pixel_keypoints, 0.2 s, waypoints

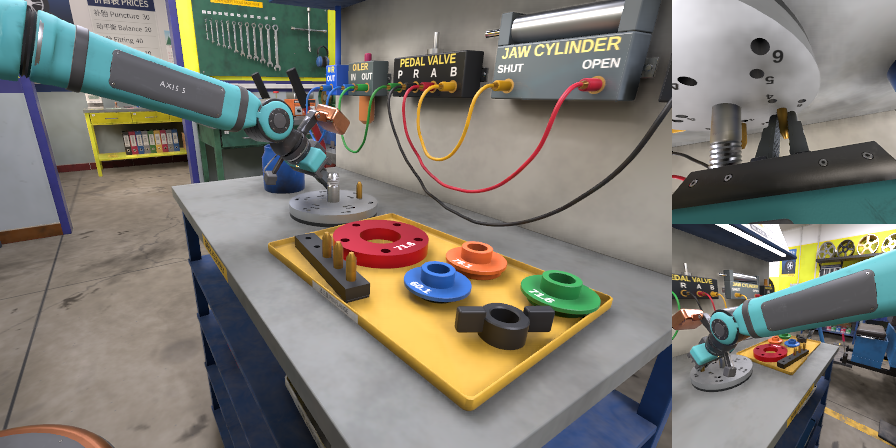R -12 -93 879, 56 52 65, -61 -27 75, 12. Camera 262, 0 -94 -34

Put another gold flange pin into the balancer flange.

R464393500499443496489438505
